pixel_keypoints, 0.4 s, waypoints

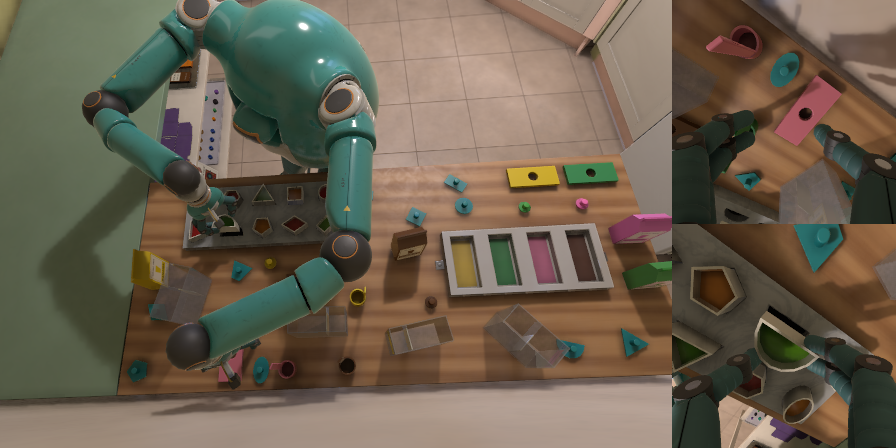R -302 -10 990, 7 36 93, -77 61 -18, 40, tips 0 -29 145, 12 27 146, -12 29 146. L -223 281 831, 7 35 94, -84 53 -13, 58, tips 0 38 146, 12 -37 147, -12 -36 146. Base. Camera 1841, -6 -35 -93

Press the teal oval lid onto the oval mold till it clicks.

R368465500393485498378500501t500515496i500488497m500487497 L403712559409731547429691555t500500500i500500500m500500500 B500500500
